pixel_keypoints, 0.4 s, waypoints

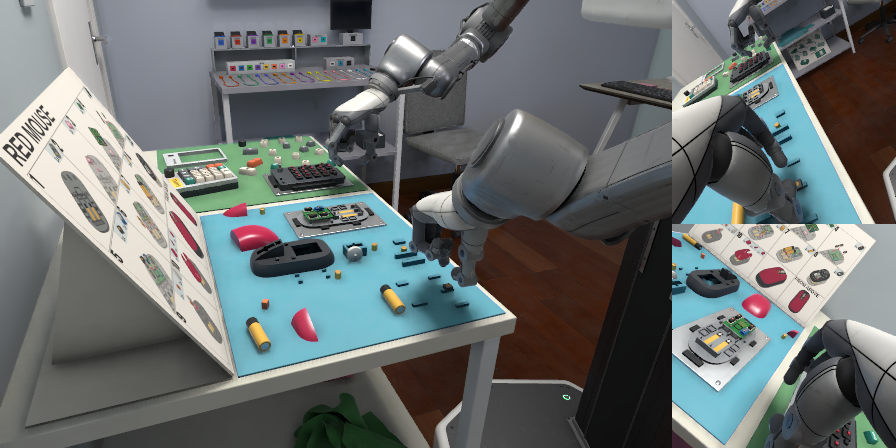R 29 -116 936, -11 94 32, -86 7 -51, 21, tips 15 25 122, 17 77 124, 7 47 81, -11 43 72. L 148 60 629, 6 84 55, 41 48 -78, 6, tips 17 -35 122, 18 -66 123, 7 -47 80, -11 -43 72. Base. Camera 363, 0 -90 -44

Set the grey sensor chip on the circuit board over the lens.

R521316500521410499506410502t500500500i500500500m500500500r499500500 L616481526613602526604587520t500500500i500500500m500500500r500500500
